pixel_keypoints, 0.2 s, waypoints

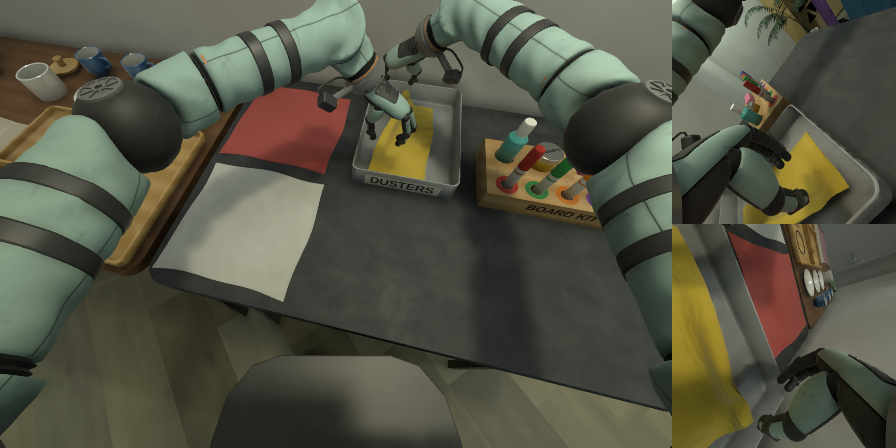R 141 -322 609, 19 6 98, -97 -15 20, 41, tips 13 12 104, 18 66 105, 3 66 105. L 97 -167 524, 2 39 92, -97 -20 11, 37, tips 12 -14 104, 18 -64 105, 4 -64 105. Base. Head 0 49. Camera 468, 0 -48 -88

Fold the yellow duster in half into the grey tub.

R567231506576288506554286503t500506500i500495500m500495500 L555290483525366489564375485t500511500i500489500m500489500 B500500500 E505502
